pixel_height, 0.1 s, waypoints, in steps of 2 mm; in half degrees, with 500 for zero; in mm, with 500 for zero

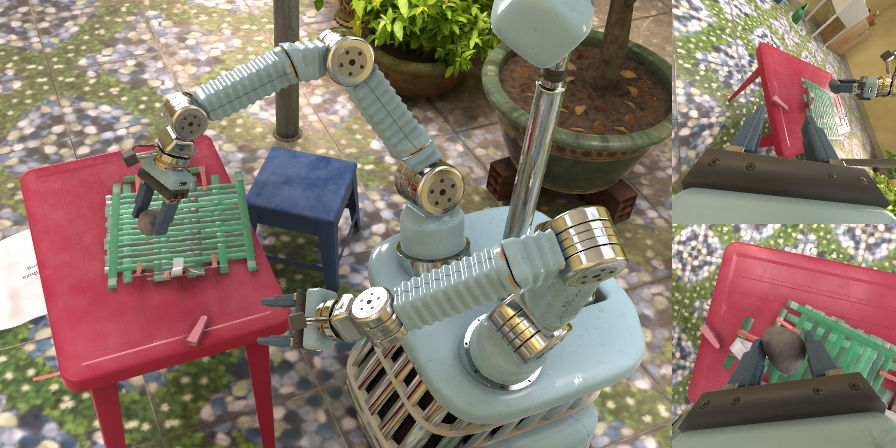R -324 1190 1233, -34 88 -32, -71 -2 70, 55. L -79 1149 952, -78 50 36, 5 -53 85, 54. Camera 1832, 2 69 72, 100 -3 0

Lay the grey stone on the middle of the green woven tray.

R159207308500517500490 L238304333514501491498
